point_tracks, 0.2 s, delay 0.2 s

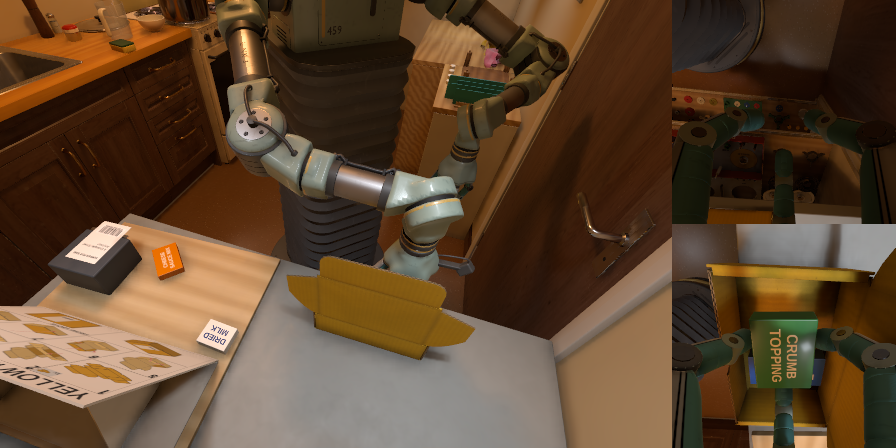R 128 136 628, -3 69 72, -70 50 -51, 57, tips 0 -37 146, 32 18 146, -31 18 146. L 296 -58 856, -3 70 72, 95 -20 23, 41, tips 0 29 146, 24 -14 147, -25 -15 147. Base. Camera 649, 3 -69 -72
0: (412.2, 253.9, 0.542)
1: (410.6, 279.9, 0.648)
2: (387.6, 303.4, 0.609)
3: (0.000, -0.037, 0.146)
4: (0.032, 0.018, 0.146)
5: (-0.031, 0.018, 0.146)
10: (458.0, 165.0, 0.770)
11: (454.3, 199.6, 0.863)
12: (434.4, 203.8, 0.849)
13: (0.000, 0.029, 0.146)
14: (0.024, -0.014, 0.147)
15: (-0.025, -0.015, 0.147)
base: (0.000, 0.000, 0.000)

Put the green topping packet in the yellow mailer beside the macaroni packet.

0: (416.3, 255.3, 0.540)
1: (413.1, 283.9, 0.641)
2: (393.5, 302.1, 0.612)
3: (0.000, -0.029, 0.145)
4: (0.023, 0.011, 0.143)
5: (-0.023, 0.012, 0.144)
10: (457.9, 164.8, 0.770)
11: (454.2, 199.5, 0.863)
12: (434.2, 203.6, 0.849)
14: (0.025, -0.014, 0.147)
15: (-0.026, -0.015, 0.147)
